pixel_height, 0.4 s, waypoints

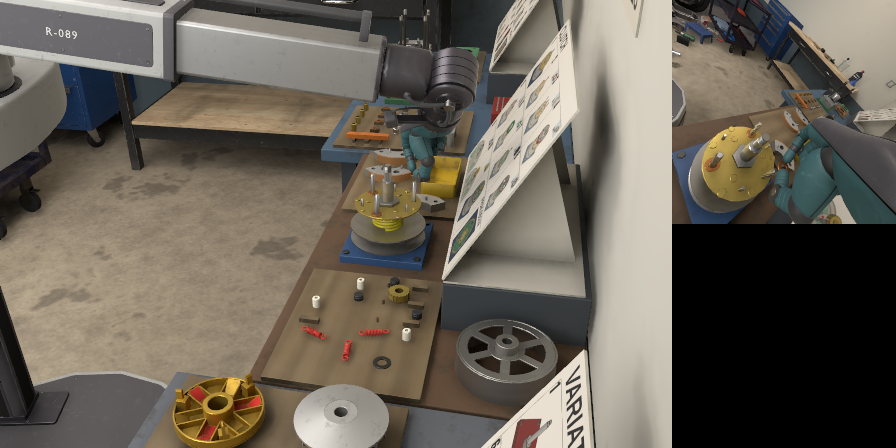R 114 531 1073, 1 100 0, -21 0 98, 0, tips 18 35 104, 19 60 104, 7 32 70, -8 29 64, -17 31 57. Base. Camera 660, -2 50 87, 100 4 0

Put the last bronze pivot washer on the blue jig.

R416179122500500500501t500504497i501493496m500500500r500500499l500500501
